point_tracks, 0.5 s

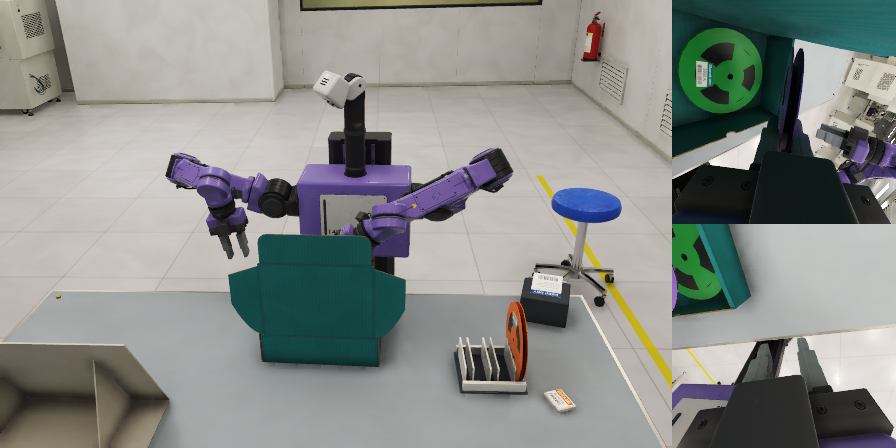R -265 76 1658, 21 85 48, -97 14 18, 34. L -28 108 1504, -73 58 38, -68 -69 -25, 16. Base. Camera 1744, -3 -91 -42
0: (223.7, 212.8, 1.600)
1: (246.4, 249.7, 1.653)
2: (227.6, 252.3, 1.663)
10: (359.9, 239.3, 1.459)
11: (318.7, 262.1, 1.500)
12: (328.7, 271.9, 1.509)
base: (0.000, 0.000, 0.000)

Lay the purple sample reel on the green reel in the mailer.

0: (223.6, 212.9, 1.600)
1: (246.4, 249.8, 1.653)
2: (227.5, 252.4, 1.663)
10: (360.5, 259.9, 1.480)
11: (319.7, 281.4, 1.519)
12: (324.8, 287.2, 1.525)
